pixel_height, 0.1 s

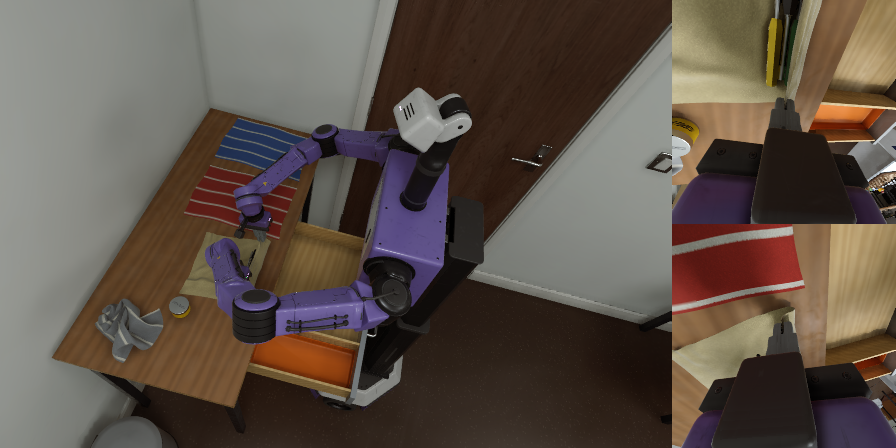R -94 1189 743, 18 98 -4, 96 -19 -21, 2. L -138 1189 539, 18 98 -4, 96 -19 -21, 2. Base. Camera 1365, 11 82 56, 99 -14 0

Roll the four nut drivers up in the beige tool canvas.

R258235172499500495498 L236289172500500496498 B500500500
